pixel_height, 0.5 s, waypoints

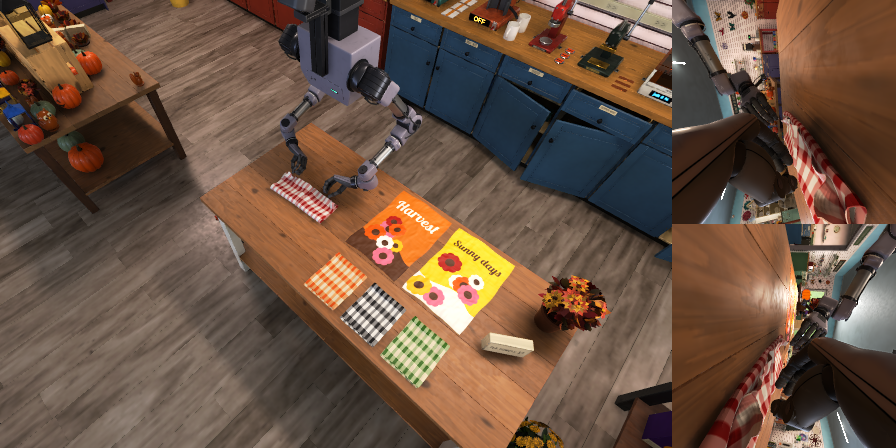R -203 1427 1287, -28 55 -79, 91 -12 -40, 14, tips 15 33 124, 22 62 125, 5 61 125, -12 61 122, -31 60 109. L -33 1427 1145, -72 55 -43, 57 12 -81, 13, tips 15 -33 124, 22 -61 126, 5 -61 125, -12 -59 121, -31 -60 110. Base. Camera 1494, 0 83 56, 100 0 0

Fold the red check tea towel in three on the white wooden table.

R298164077514498488499t500500500i500499500m500500500r500500500l500502500 L335188077514502489501t500500500i500499500m500499500r499498500l500498500 B500500500
